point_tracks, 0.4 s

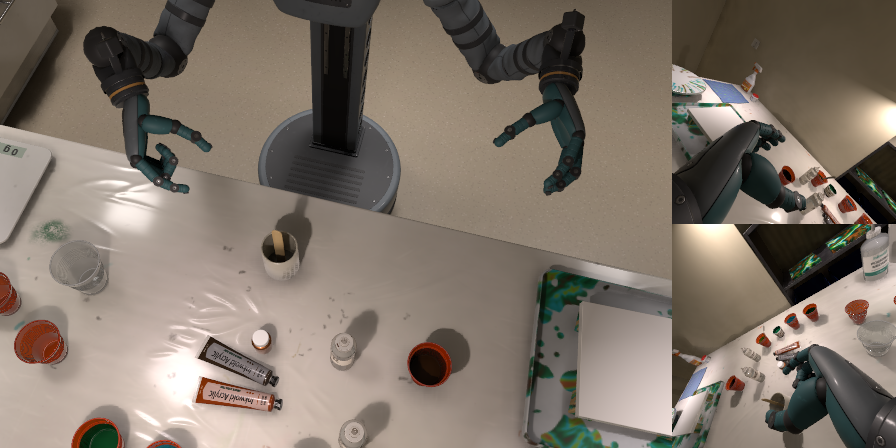R -224 -88 923, 86 45 23, -43 89 -13, 39, tips 15 9 124, 15 82 125, 6 44 74, -10 40 66, -21 39 60. L 286 -96 895, -75 66 -7, -64 -69 35, 84, tips 15 2 125, 21 -96 126, 4 -99 125, -12 -98 122, -28 -98 105. Camera 1798, 2 -43 -90
0: (117.5, 128.7, 0.895)
1: (199.4, 149.6, 0.927)
2: (181.9, 182.9, 0.920)
3: (0.015, 0.009, 0.124)
4: (0.015, 0.082, 0.125)
5: (0.006, 0.044, 0.074)
6: (-0.010, 0.040, 0.066)
7: (-0.021, 0.039, 0.060)
10: (582.6, 107.5, 0.903)
11: (499.8, 137.1, 0.913)
12: (551.7, 182.1, 0.876)
13: (0.015, 0.002, 0.125)
14: (0.021, -0.096, 0.126)
15: (0.004, -0.099, 0.125)
16: (-0.012, -0.098, 0.122)
17: (-0.028, -0.098, 0.105)

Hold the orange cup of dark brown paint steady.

0: (148.1, 137.4, 0.873)
1: (221.7, 170.2, 0.933)
2: (209.7, 191.4, 0.923)
3: (0.015, 0.024, 0.124)
4: (0.015, 0.069, 0.125)
5: (0.006, 0.043, 0.075)
7: (-0.021, 0.039, 0.059)
10: (564.7, 172.1, 0.918)
11: (483.1, 202.1, 0.936)
12: (534.0, 249.1, 0.900)
13: (0.015, 0.004, 0.124)
14: (0.021, -0.097, 0.126)
15: (0.004, -0.097, 0.125)
